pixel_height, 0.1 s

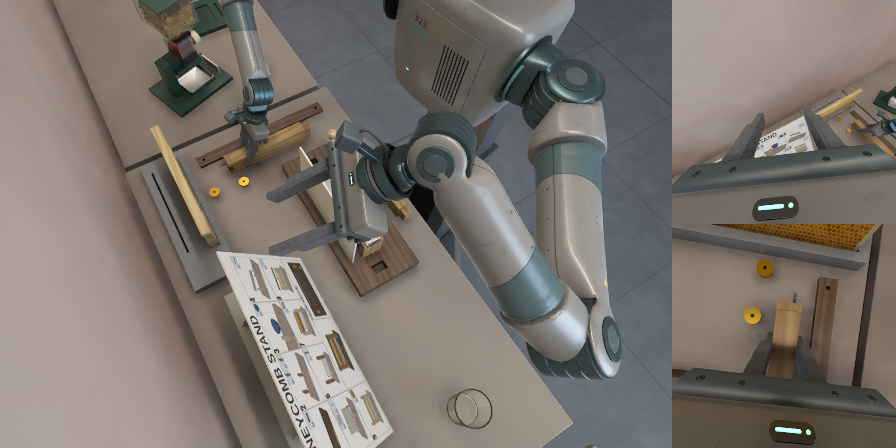R -278 1138 773, -30 94 -18, -51 0 86, 39. L -76 552 262, -76 64 -4, -10 -6 99, 73. Base. Camera 1178, 1 91 42, 100 -1 0

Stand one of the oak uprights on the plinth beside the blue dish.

R243152074499496499461 L269211588521498502500 B500500500
